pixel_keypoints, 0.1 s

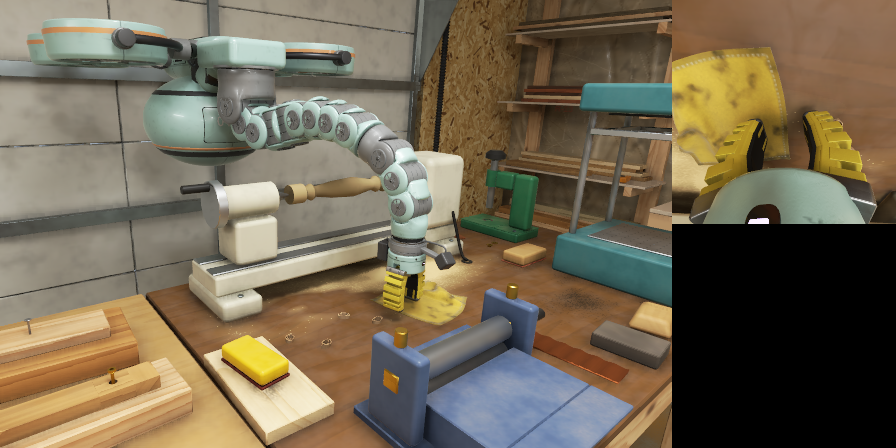R 129 142 865, -2 96 29, -64 21 -74, 41. Camera 405, 3 -96 -28

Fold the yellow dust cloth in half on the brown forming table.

R567529507572610502558626508
